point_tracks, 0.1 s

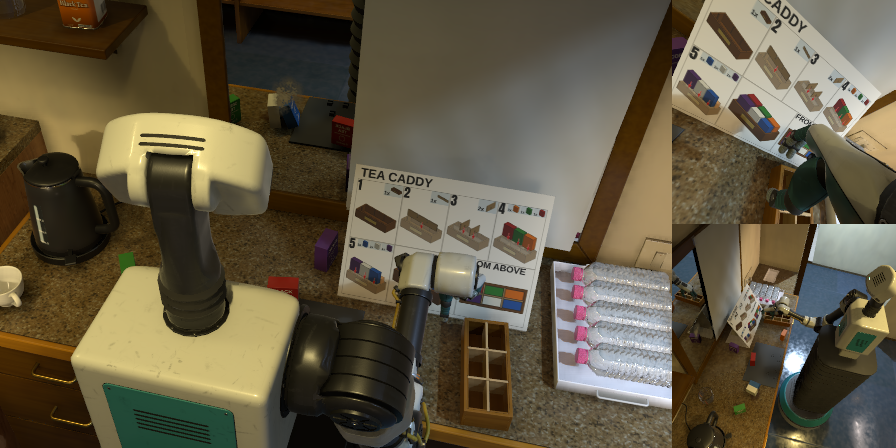R 227 161 1456, -3 73 68, 37 -62 69, 52, tips 15 13 125, 24 80 126, 6 80 125, -10 40 66, -21 39 59. Base. Camera 1230, 3 -73 -68
0: (456.7, 261.5, 1.375)
1: (443.2, 315.8, 1.432)
2: (452.7, 291.0, 1.481)
3: (0.015, 0.013, 0.125)
4: (0.024, 0.080, 0.126)
5: (0.006, 0.080, 0.125)
6: (-0.010, 0.040, 0.066)
7: (-0.021, 0.039, 0.059)
base: (0.000, 0.000, 0.000)

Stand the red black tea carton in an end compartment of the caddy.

0: (457.1, 261.6, 1.376)
1: (443.6, 315.9, 1.432)
2: (453.1, 291.0, 1.482)
4: (0.023, 0.080, 0.126)
6: (-0.010, 0.040, 0.065)
7: (-0.021, 0.039, 0.060)
base: (-0.001, 0.004, 0.008)
